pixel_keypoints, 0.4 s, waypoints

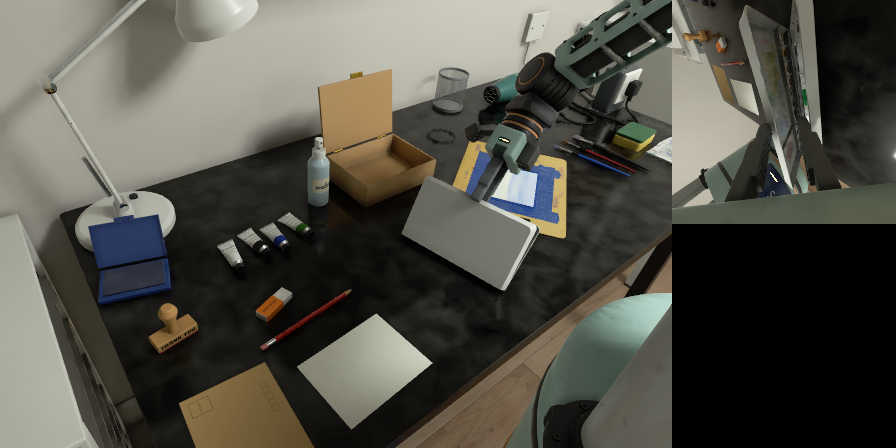R 232 -30 762, -50 87 4, 46 23 86, 28. Camera 544, 4 -78 -63

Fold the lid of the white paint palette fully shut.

R674400555639490579646493578
